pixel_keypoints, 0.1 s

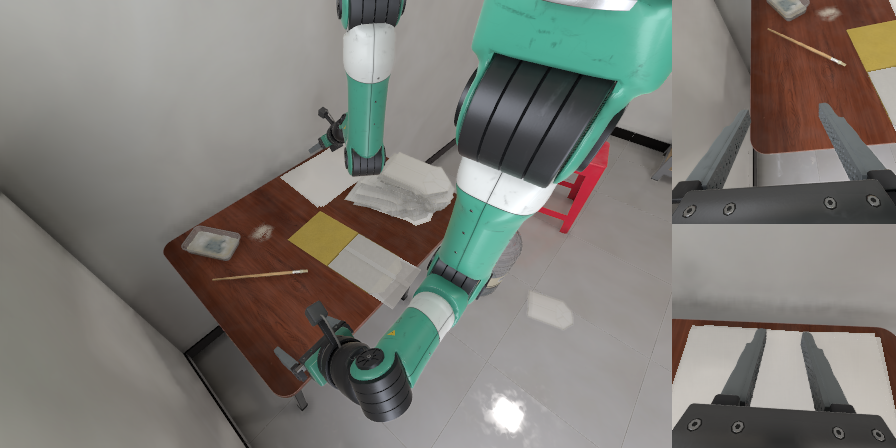R -68 -278 1137, -47 6 88, 74 -52 43, 40. L -67 207 580, -49 8 87, 71 -54 45, 80. Base. Camera 1456, -2 -66 -75

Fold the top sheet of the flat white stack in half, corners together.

R496371502474391502487381502 L494692500
